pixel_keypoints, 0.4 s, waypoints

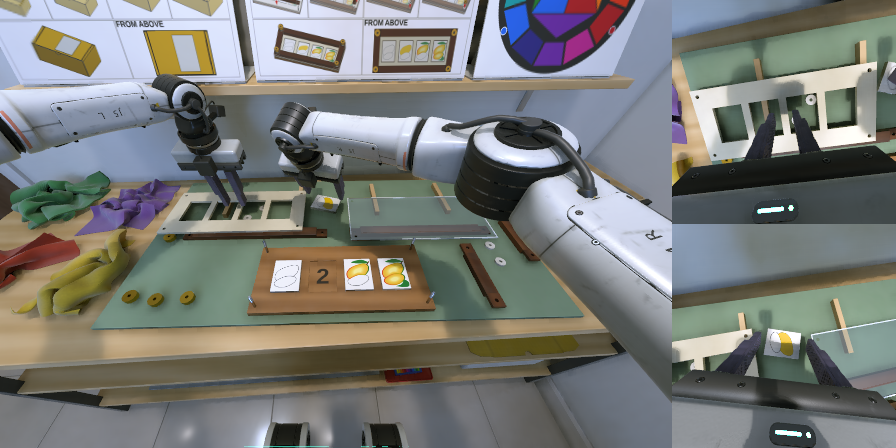R -31 -90 617, 15 26 95, 96 21 -21, 84. L -268 -63 592, -1 59 81, 100 -1 2, 32. Base. Head 0 46. Camera 443, 0 -70 -72

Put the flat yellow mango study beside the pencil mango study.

R478437549 L379408500408463500389463500 B500500500
